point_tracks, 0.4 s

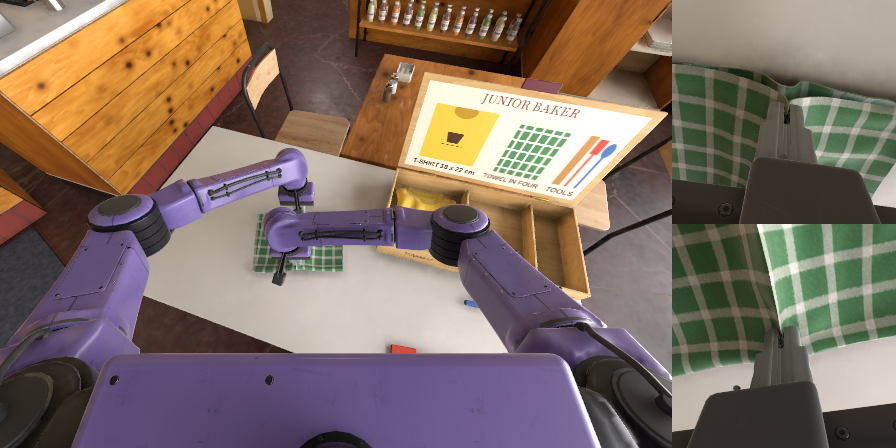R -110 101 735, 0 43 90, 100 0 0, 2. L -110 -36 813, 0 50 87, 100 0 0, 2. Base. Head 0 60. Camera 729, 0 -50 -87
0: (289.1, 243.4, 0.626)
1: (291.9, 258.7, 0.735)
2: (299.8, 258.7, 0.735)
10: (294.7, 187.9, 0.709)
11: (303.3, 211.5, 0.813)
12: (296.2, 211.5, 0.813)
base: (0.000, 0.000, 0.000)
head: (-0.001, 1.052)

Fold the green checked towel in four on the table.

0: (287.0, 238.2, 0.603)
1: (289.9, 254.8, 0.711)
2: (298.8, 254.8, 0.711)
10: (293.1, 181.2, 0.684)
11: (301.8, 206.5, 0.788)
12: (295.2, 206.4, 0.788)
head: (-0.001, 1.049)
